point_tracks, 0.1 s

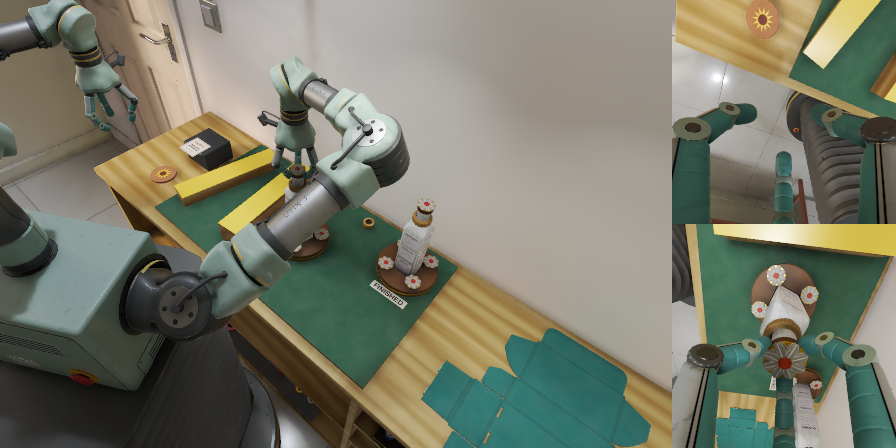R -96 -132 936, -4 66 75, 86 -35 36, 30, tips 0 -22 145, 20 12 145, -20 12 145. L -573 -275 983, -3 66 75, 98 -14 17, 59, tips 0 38 146, 33 -19 146, -32 -19 146. Base. Camera 898, 4 -66 -75
0: (294.1, 128.8, 0.846)
1: (286.9, 172.9, 0.927)
2: (305.2, 166.7, 0.945)
3: (0.000, -0.022, 0.145)
4: (0.020, 0.012, 0.145)
5: (-0.020, 0.012, 0.145)
10: (93.8, 72.7, 0.893)
11: (130.6, 115.6, 0.989)
12: (97.9, 118.4, 0.976)
13: (0.000, 0.038, 0.146)
14: (0.033, -0.019, 0.146)
15: (-0.032, -0.019, 0.146)
base: (0.000, 0.000, 0.000)

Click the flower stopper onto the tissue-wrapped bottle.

0: (294.1, 134.3, 0.856)
1: (289.5, 176.7, 0.939)
2: (302.4, 172.3, 0.952)
3: (0.000, 0.006, 0.129)
4: (-0.013, -0.008, 0.120)
5: (0.012, -0.008, 0.121)
10: (93.6, 72.8, 0.892)
11: (130.4, 115.7, 0.989)
12: (97.6, 118.5, 0.976)
13: (0.000, 0.037, 0.146)
15: (-0.033, -0.019, 0.146)
